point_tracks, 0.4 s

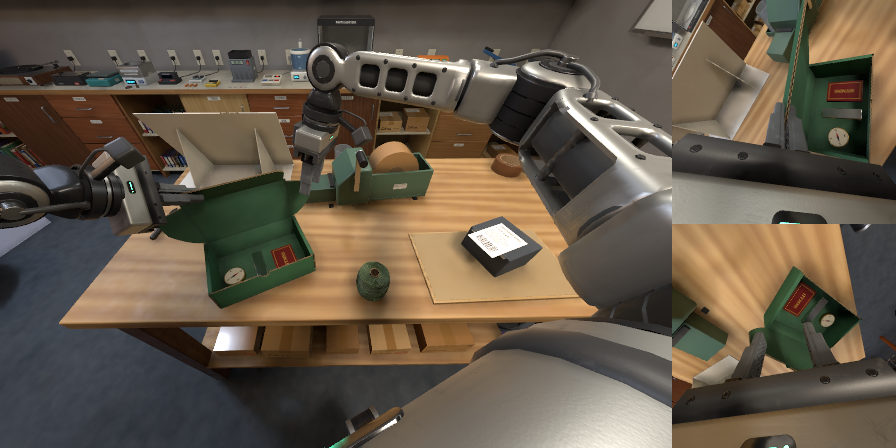R -55 -89 483, -22 73 64, -29 58 -76, 49. L -265 -53 419, 37 -9 92, 33 94 -4, 2. Base. Head -24 46. Camera 511, 0 -70 -72
0: (319.4, 124.9, 0.406)
1: (315.4, 174.9, 0.509)
2: (303.3, 188.9, 0.456)
10: (109.2, 192.5, 0.308)
11: (194.8, 200.3, 0.418)
12: (191.2, 189.2, 0.419)
base: (0.000, 0.000, 0.000)
head: (-0.422, 0.800)

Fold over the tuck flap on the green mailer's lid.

0: (326.6, 115.6, 0.421)
1: (313.2, 165.2, 0.520)
2: (309.3, 178.6, 0.467)
10: (119.8, 221.3, 0.308)
11: (198.2, 207.8, 0.418)
12: (194.1, 197.4, 0.414)
head: (-0.420, 0.800)
